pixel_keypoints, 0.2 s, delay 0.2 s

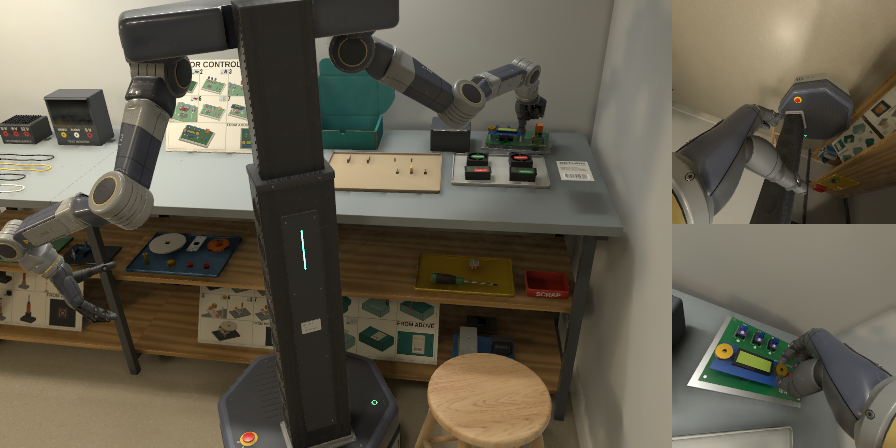R 565 -291 1804, 6 85 52, 51 -48 72, 5, tips 11 33 124, 19 63 126, 7 45 70, -10 42 61, -21 41 56. L -527 155 1394, 79 3 62, 2 -100 3, 96, tips 15 12 123, 21 -106 124, 4 -106 125, -13 -107 122, -28 -104 102. Base. Camera 1545, -6 -87 -50

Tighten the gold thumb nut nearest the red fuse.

R688298500683359498686352502t506496500i496504500m500500499r500500499l500500500 L220600500 B500500500
